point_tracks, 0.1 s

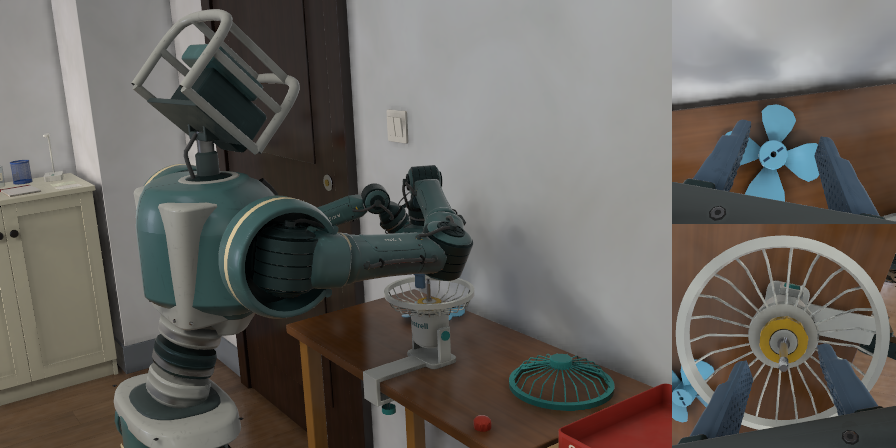R 194 113 1661, 7 97 25, -55 24 -80, 57. L 229 85 1904, 66 70 29, 18 23 -96, 56. Base. Camera 717, -7 -97 -25
0: (424.6, 221.6, 1.631)
1: (435.0, 271.2, 1.692)
2: (418.2, 282.1, 1.630)
10: (398.2, 223.8, 1.869)
11: (434.3, 262.7, 1.868)
12: (425.0, 254.0, 1.941)
base: (0.000, 0.000, 0.000)

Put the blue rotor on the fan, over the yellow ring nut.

0: (424.5, 206.8, 1.615)
1: (434.4, 258.1, 1.671)
2: (421.6, 267.5, 1.614)
10: (398.2, 223.7, 1.869)
11: (434.2, 262.7, 1.868)
12: (424.9, 254.0, 1.941)
